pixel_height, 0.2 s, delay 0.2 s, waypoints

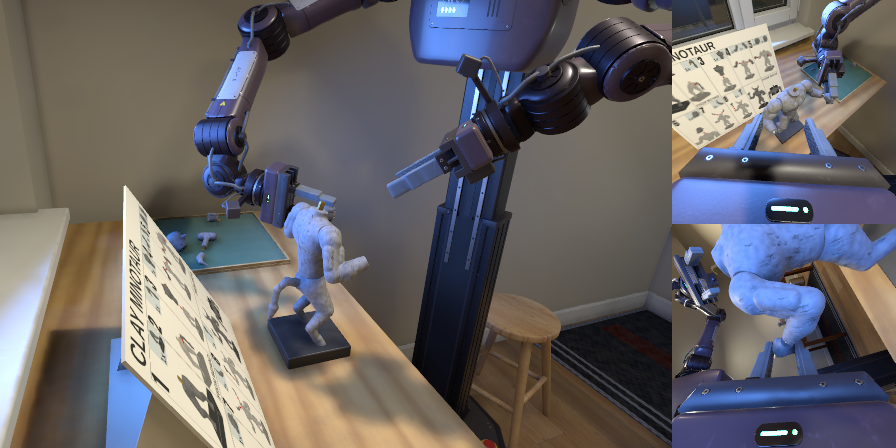R 5 270 773, 95 15 -28, -10 98 18, 29. L 105 159 598, -75 62 23, 30 0 95, 59. Base. Camera 474, 3 36 93, 100 -8 0

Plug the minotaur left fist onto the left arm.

R323211201500500500472 L402180315499501500500 B500500500
